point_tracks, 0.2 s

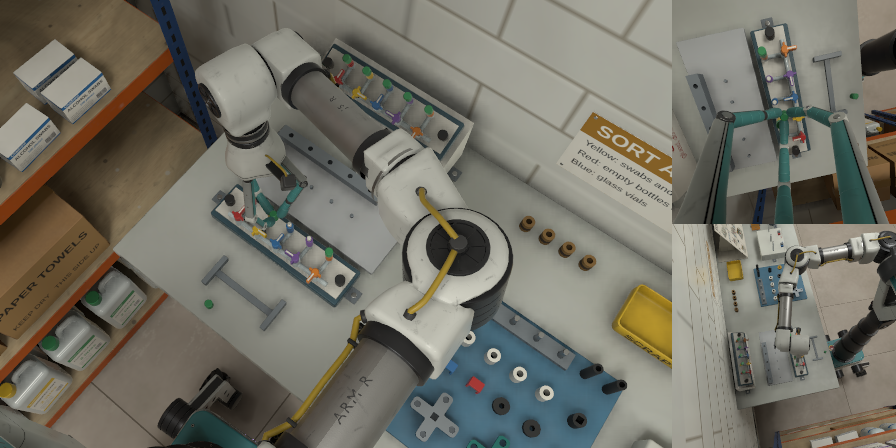R -102 -16 989, 8 52 85, -98 19 -2, 9, tips 0 -10 198, 9 6 199, -10 6 199. Base. Camera 1006, 0 -38 -92
0: (259.0, 168.9, 0.887)
1: (281.3, 211.3, 0.989)
2: (264.1, 214.6, 0.988)
3: (0.000, -0.010, 0.198)
4: (0.009, 0.006, 0.199)
5: (-0.010, 0.006, 0.199)
base: (0.000, 0.000, 0.000)

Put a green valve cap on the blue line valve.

0: (272.5, 170.7, 0.899)
1: (291.4, 214.1, 0.999)
2: (279.5, 216.3, 0.999)
3: (0.000, -0.002, 0.196)
4: (-0.004, -0.001, 0.194)
5: (0.004, -0.001, 0.194)
